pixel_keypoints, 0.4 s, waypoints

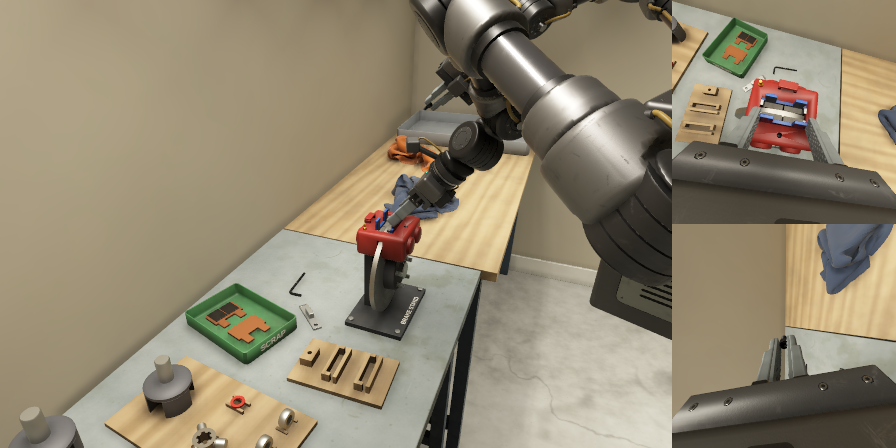R 235 -294 1147, -53 36 77, 75 63 22, 11. L 132 -24 977, -57 55 61, 44 -43 79, 63. Base. Camera 687, -3 -89 -46

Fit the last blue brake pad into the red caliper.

R632273500593313501599322499 L603435504568476500557499509 B500500500
